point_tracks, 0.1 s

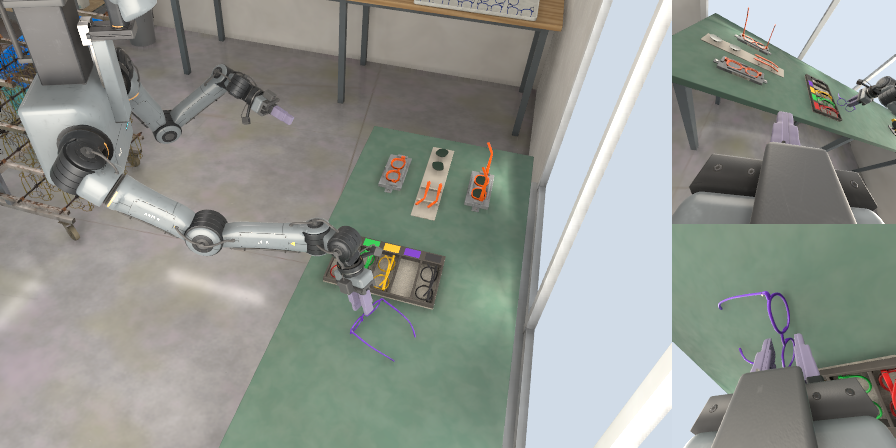R 71 221 1508, 24 83 50, -73 -19 66, 30. L -158 -351 1889, 82 56 -11, -36 38 -85, 0. Base. Camera 1262, 2 -72 -69
0: (351.4, 270.2, 1.448)
1: (368.5, 308.2, 1.492)
2: (354.5, 302.8, 1.524)
10: (259.0, 99.5, 1.902)
11: (286.6, 119.2, 1.880)
12: (289.2, 117.9, 1.897)
base: (0.000, 0.000, 0.000)

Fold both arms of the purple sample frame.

0: (352.6, 274.3, 1.455)
1: (369.7, 312.0, 1.498)
2: (355.7, 306.6, 1.531)
10: (259.0, 99.6, 1.901)
11: (286.6, 119.2, 1.880)
12: (289.2, 117.9, 1.897)
